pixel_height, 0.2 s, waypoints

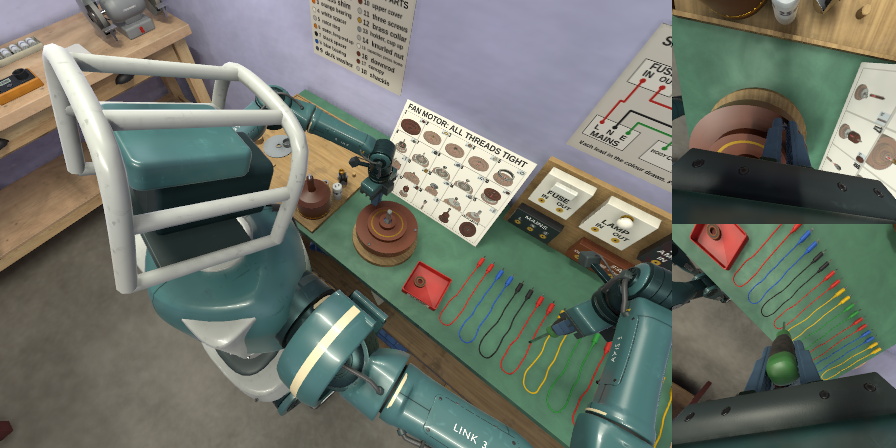R 440 656 154, 0 100 0, 94 0 35, 29. L 103 830 590, 0 100 0, 71 0 71, 8. Base. Camera 928, -3 85 52, 100 3 0

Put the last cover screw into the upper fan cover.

R568325272500500500472 L376199098500500500497 B500500500
